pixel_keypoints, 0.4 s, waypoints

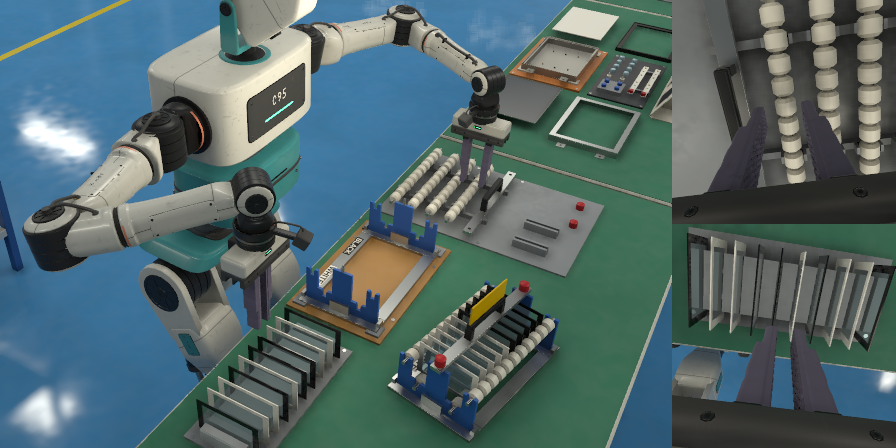R -132 159 1362, -2 80 59, -51 50 -70, 15. L 333 -111 1929, -3 81 59, -86 -32 39, 37. Base. Camera 1116, 3 -80 -60

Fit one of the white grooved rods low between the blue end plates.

R420556500 L639387513622444513643455513 B500500500
